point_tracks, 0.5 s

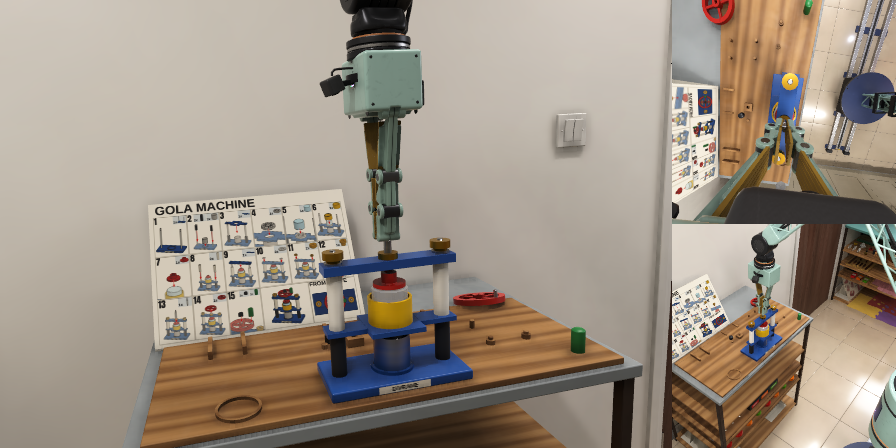R 74 1 745, 6 98 18, 24 16 -96, 7. Base. Camera 1270, -6 -98 -18
0: (381.3, 142.1, 0.723)
1: (381.8, 222.3, 0.758)
2: (387.8, 225.2, 0.732)
base: (0.000, 0.000, 0.000)

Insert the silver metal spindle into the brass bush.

0: (381.5, 144.9, 0.724)
1: (377.6, 222.7, 0.777)
2: (392.7, 230.3, 0.714)
